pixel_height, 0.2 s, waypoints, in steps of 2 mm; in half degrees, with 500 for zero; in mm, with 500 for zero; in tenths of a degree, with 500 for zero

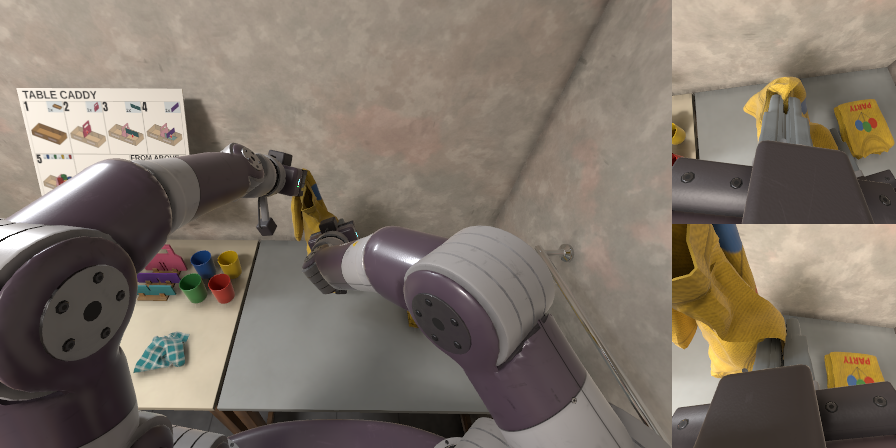R 8 487 495, 10 44 89, 93 -36 8, 7. L -81 369 516, 27 60 76, 94 1 -34, 4. Base. Camera 1663, 0 69 72, 100 0 0

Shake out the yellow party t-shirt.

R342223592492496486498 L293183642498503501496 B500500500
